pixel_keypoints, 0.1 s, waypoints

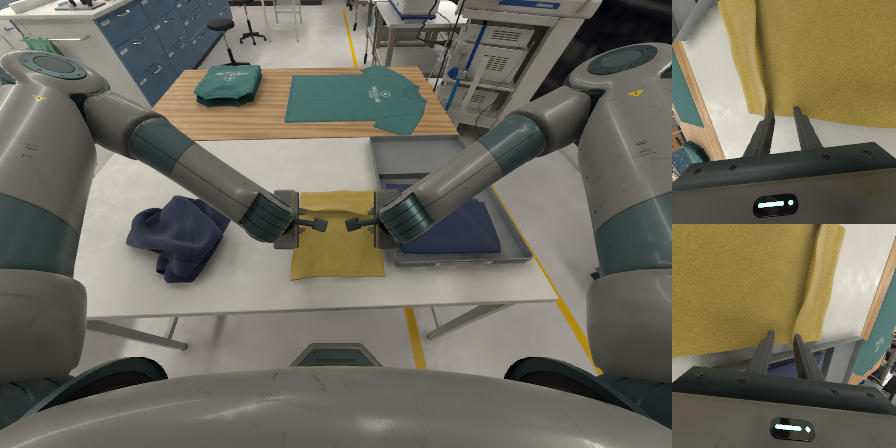R 106 -9 647, -5 1 100, 0 -100 1, 35. L -103 -8 647, 6 1 100, 0 100 -1, 35. Base. Head 0 54. Camera 1384, 0 -58 -82

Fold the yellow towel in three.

R548494452537518456536485465 L451495452463519456463485465 B501501500 E498500
